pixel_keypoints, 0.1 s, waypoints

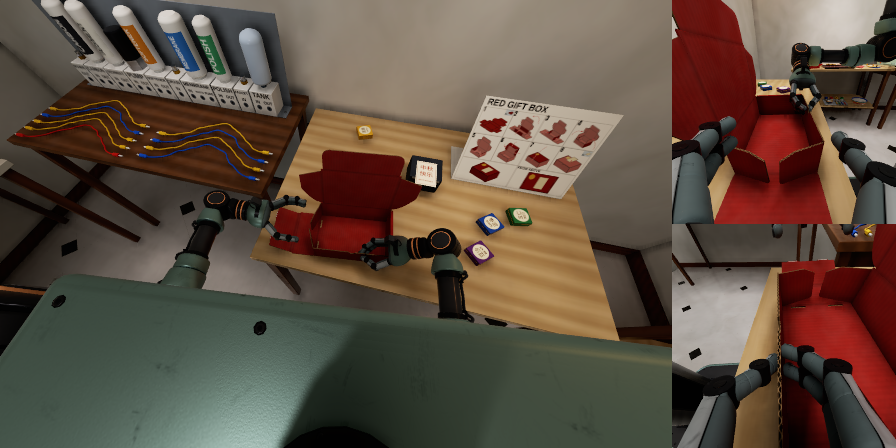R 91 97 710, -79 18 58, 13 -88 46, 0, tips 0 -11 144, 12 4 146, -12 5 145. L -118 -12 690, 98 18 11, -12 91 -39, 104, tips 0 61 145, 12 -60 147, -12 -60 147. Base. Camera 738, 0 -46 -89

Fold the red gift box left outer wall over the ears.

R564537501527548500528540500t500513494i500489495m500490496 L415484492450522499458472495t500500500i500501500m500501500 B500500500
